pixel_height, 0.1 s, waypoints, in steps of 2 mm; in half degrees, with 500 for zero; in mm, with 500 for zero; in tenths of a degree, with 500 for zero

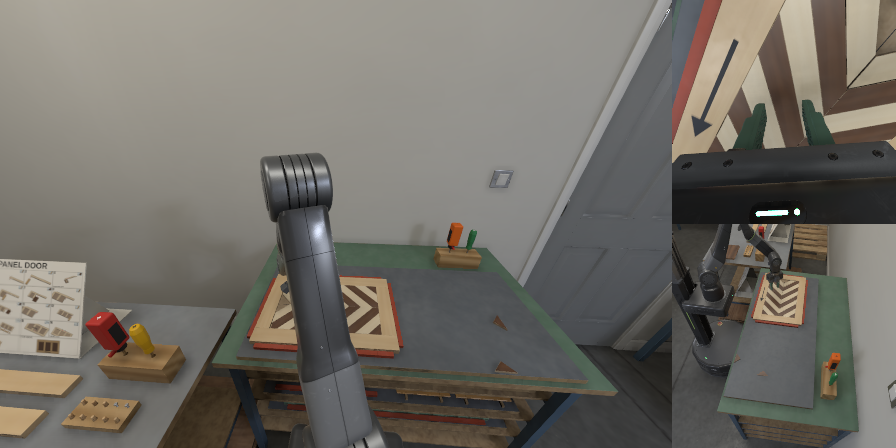R -79 643 559, 0 100 0, -55 0 83, 39. Base. Camera 1517, 0 47 88, 100 0 0

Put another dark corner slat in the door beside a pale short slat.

R338316437500512499501 B500501500
